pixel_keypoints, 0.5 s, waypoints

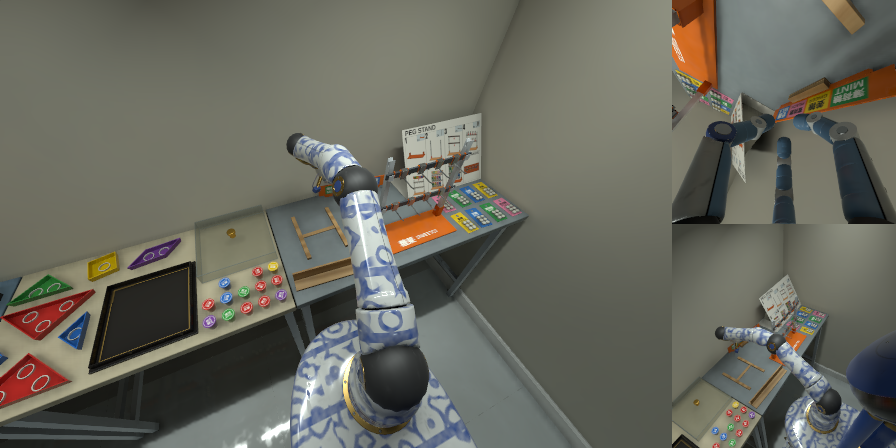R 25 -173 940, 56 27 78, -50 -65 58, 26, tips 0 -21 146, 18 11 146, -18 11 147. Base. Head -22 48. Camera 739, 0 -67 -74

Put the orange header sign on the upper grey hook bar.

R480422546501448539496434542t500500500i500500500m500500500 B500500500 E502500
